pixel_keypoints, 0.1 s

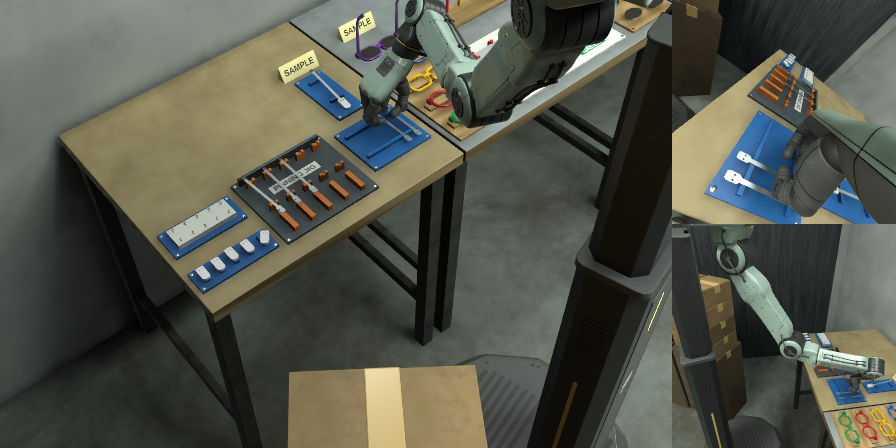R 119 -240 1924, 9 63 77, -84 46 -28, 2, tips 22 41 128, 24 73 131, 8 52 89, -13 48 80. Base. Camera 1324, -5 -66 -75

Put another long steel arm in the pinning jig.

R550286503555342503549347504t500500500i500500500m500500500r500500500
